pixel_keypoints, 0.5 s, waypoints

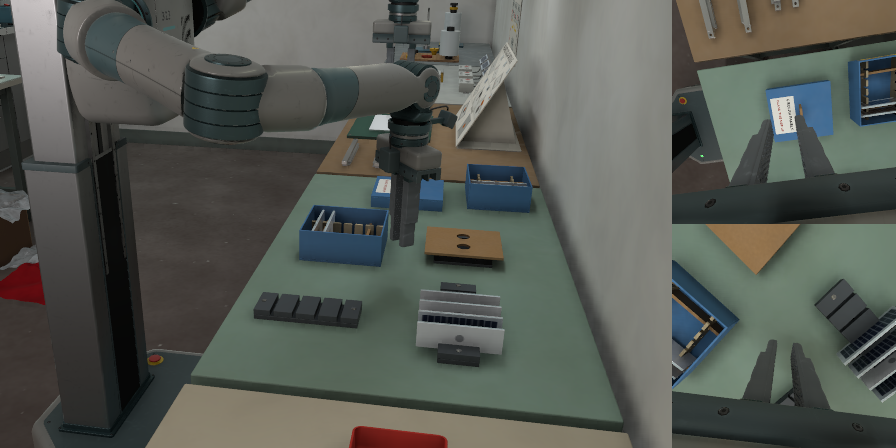R 113 20 1174, -3 92 38, 45 35 -82, 20. L 147 -303 1600, -2 93 37, 99 7 -14, 30. Base. Camera 557, 2 -93 -38

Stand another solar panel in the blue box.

R629462409622561415623578409 L564227500 B500500500
